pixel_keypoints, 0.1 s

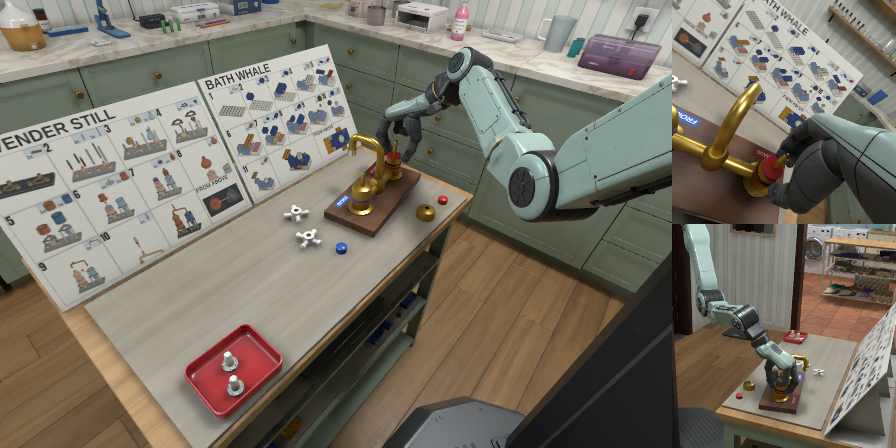R 155 -185 946, -5 76 65, -74 -46 49, 38, tips 20 28 149, 31 85 150, 8 84 150, -13 48 79. Base. Camera 561, 4 -76 -65

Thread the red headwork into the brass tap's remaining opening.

R561324495562397497546387494t500500500i500499500m500500500r500500500 B500500500
